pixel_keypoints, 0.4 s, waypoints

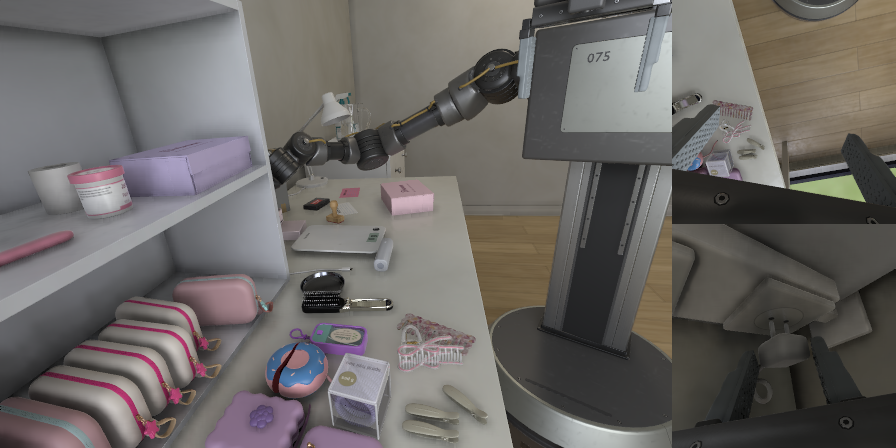R -277 1 795, -65 72 -25, -72 -69 -10, 48. L 305 -175 416, 10 92 38, 75 18 -64, 110. Camera 368, -10 -92 -38

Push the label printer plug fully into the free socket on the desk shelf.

R418450490392513489374489490 L758130499
